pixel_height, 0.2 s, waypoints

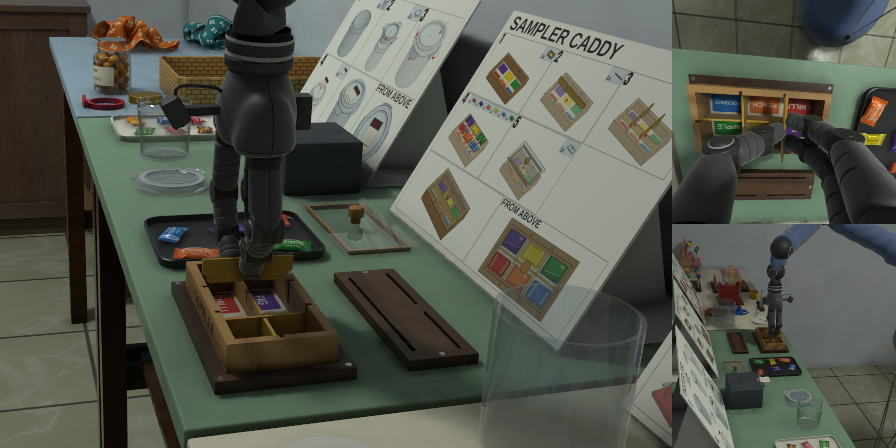R -63 322 840, -2 100 6, -33 -7 94, 0, tips 0 -10 176, 15 10 177, -15 9 178. Camera 390, 2 32 95, 100 -6 0

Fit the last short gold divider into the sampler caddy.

R248257063500500500500t500519490i500484493m500483492
